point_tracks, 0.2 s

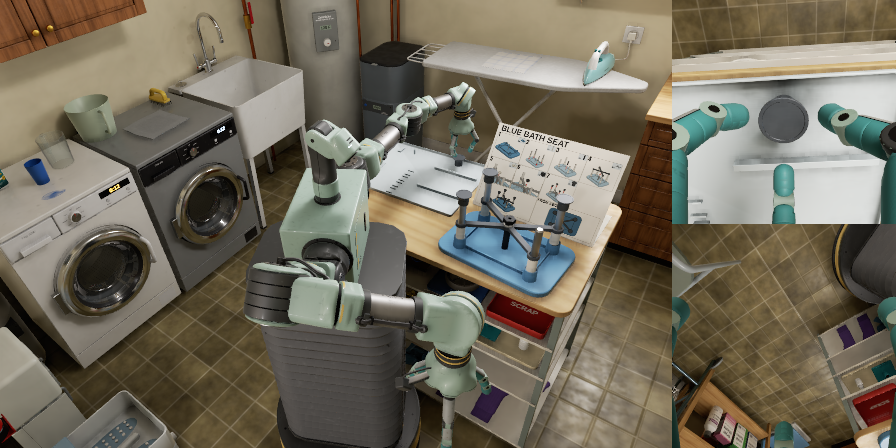R 205 331 900, 9 77 63, 19 -63 75, 142, tips 0 -82 147, 71 41 147, -71 41 147. L 496 -299 1944, 13 73 67, 97 3 -22, 59, tips 0 37 147, 33 -19 146, -32 -19 146. Base. Camera 1952, -9 -77 -63
0: (450.1, 363.7, 0.824)
1: (445.1, 444.7, 0.839)
2: (447.0, 364.7, 0.961)
3: (0.000, -0.082, 0.147)
4: (0.071, 0.041, 0.147)
5: (-0.071, 0.041, 0.147)
10: (460.4, 122.0, 1.863)
11: (469.3, 148.1, 1.935)
12: (449.0, 148.2, 1.952)
13: (0.000, 0.037, 0.147)
14: (0.033, -0.019, 0.146)
15: (-0.032, -0.019, 0.146)
base: (0.000, 0.000, 0.000)

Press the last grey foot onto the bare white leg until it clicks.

0: (450.1, 363.7, 0.824)
1: (445.1, 444.6, 0.839)
2: (447.0, 364.5, 0.961)
10: (460.6, 122.1, 1.863)
11: (469.5, 148.2, 1.934)
12: (449.2, 148.3, 1.952)
15: (-0.032, -0.018, 0.147)
